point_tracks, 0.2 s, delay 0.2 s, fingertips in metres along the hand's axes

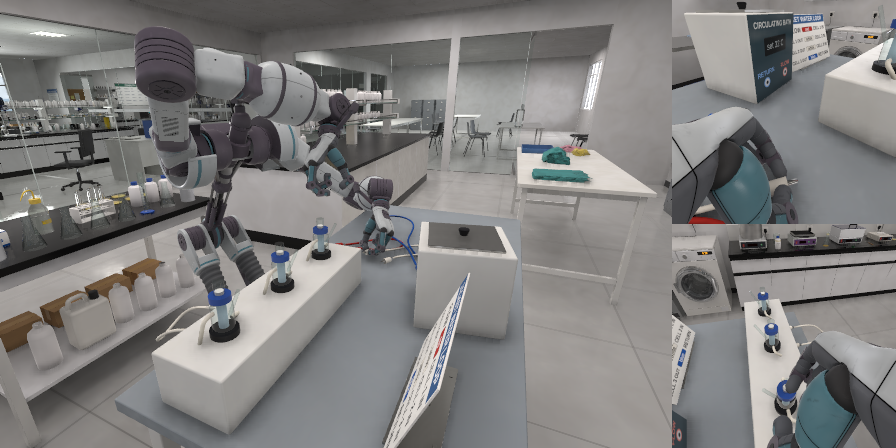R 0 -83 944, 41 91 4, -80 38 -46, 19, tips 25 31 133, 26 86 135, 9 55 92. L 109 100 1188, -43 90 6, -50 -29 81, 3, tips 24 -40 134, 27 -71 137, 9 -56 79. Base. Camera 1360, -2 -94 -33
0: (316.5, 151.6, 0.940)
1: (340.7, 189.9, 0.953)
2: (329.1, 194.9, 0.935)
3 thumb: (0.025, 0.031, 0.133)
4 index: (0.026, 0.086, 0.135)
5 middle: (0.009, 0.055, 0.092)
10: (382.5, 220.6, 1.182)
11: (365.2, 251.3, 1.198)
12: (369.2, 253.7, 1.179)
13 thumb: (0.024, -0.040, 0.134)
14 index: (0.027, -0.071, 0.137)
15 middle: (0.009, -0.056, 0.079)
base: (0.000, 0.000, 0.000)

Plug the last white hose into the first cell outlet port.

0: (316.4, 151.5, 0.940)
1: (340.7, 189.8, 0.953)
2: (329.1, 194.8, 0.935)
10: (378.9, 224.3, 1.183)
11: (362.6, 255.7, 1.194)
12: (366.3, 257.7, 1.178)
13 thumb: (0.025, -0.046, 0.131)
14 index: (0.028, -0.064, 0.133)
15 middle: (0.009, -0.056, 0.078)
